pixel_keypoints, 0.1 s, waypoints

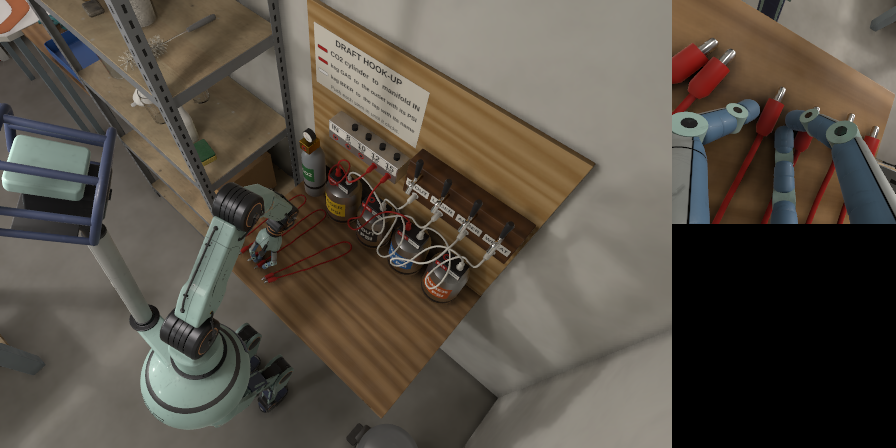R -283 130 1564, -44 69 58, -66 -68 31, 19, tips 0 -34 146, 9 5 147, -8 5 146. Base. Camera 1444, 0 -49 -87

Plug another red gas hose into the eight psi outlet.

R434518501425555502421547500t500504501i495497500m503498501 B500500500
